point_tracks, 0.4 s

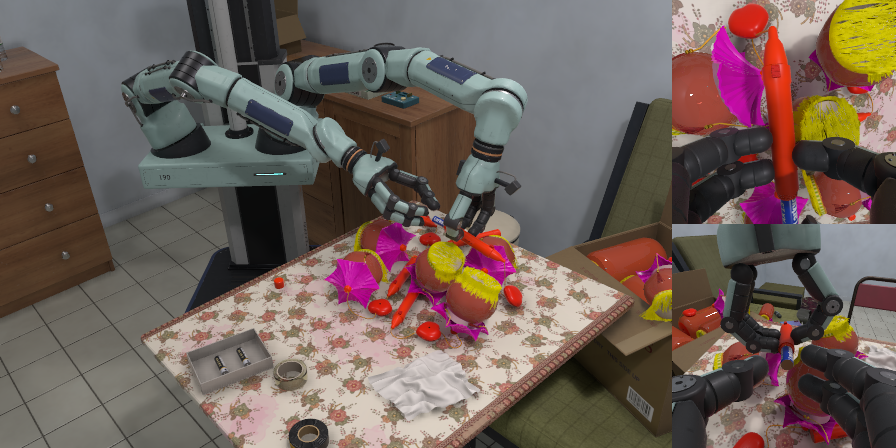R 187 -33 1365, 75 56 -34, -62 44 -65, 28, tips 0 -26 176, 15 25 178, -15 25 178. L 258 25 1328, -18 88 43, -60 25 -76, 14, tips 0 18 157, 15 -19 159, -15 -18 160. Camera 1562, -8 -86 -50
0: (379.0, 177.0, 1.406)
1: (428.9, 202.6, 1.380)
2: (416.7, 212.3, 1.349)
3: (0.000, -0.026, 0.176)
4: (0.015, 0.025, 0.178)
5: (-0.015, 0.025, 0.178)
10: (476.2, 182.1, 1.276)
11: (456.3, 237.2, 1.315)
12: (463.7, 232.8, 1.341)
13: (0.000, 0.018, 0.157)
14: (0.015, -0.019, 0.159)
15: (-0.015, -0.018, 0.160)

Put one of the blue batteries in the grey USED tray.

0: (387.2, 184.6, 1.399)
1: (437.5, 210.5, 1.374)
2: (425.4, 220.4, 1.342)
10: (476.3, 182.0, 1.276)
11: (458.0, 236.3, 1.320)
12: (462.4, 233.7, 1.336)
13: (0.000, 0.008, 0.152)
14: (0.015, -0.008, 0.153)
15: (-0.015, -0.010, 0.156)
